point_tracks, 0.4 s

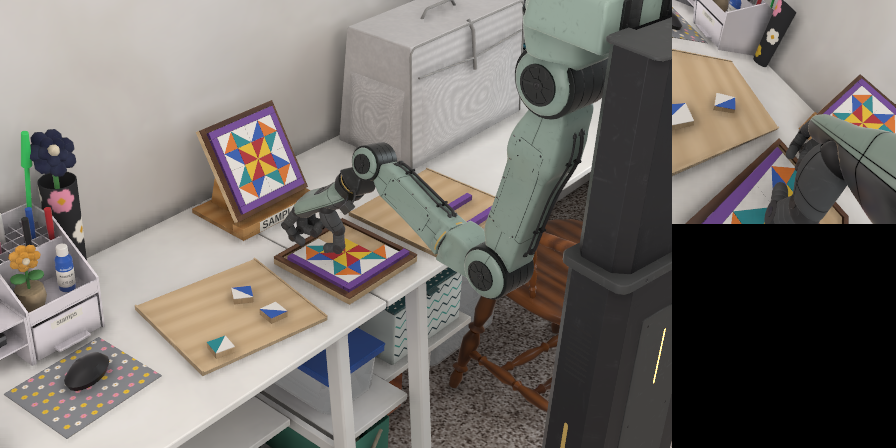R -44 52 2255, 0 85 53, -89 -24 38, 26, tips 22 25 128, 22 87 130, 8 52 88, -13 48 79. Base. Camera 1283, 1 -85 -53
0: (313.6, 198.5, 2.192)
1: (323.6, 250.3, 2.247)
2: (304.4, 244.9, 2.264)
3: (0.022, 0.025, 0.128)
4: (0.022, 0.087, 0.130)
5: (0.008, 0.052, 0.088)
6: (-0.013, 0.048, 0.079)
base: (0.000, 0.000, 0.000)

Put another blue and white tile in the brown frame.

0: (269.0, 217.6, 2.135)
1: (281.6, 268.1, 2.196)
2: (259.4, 267.2, 2.198)
5: (0.007, 0.052, 0.089)
6: (-0.013, 0.048, 0.080)
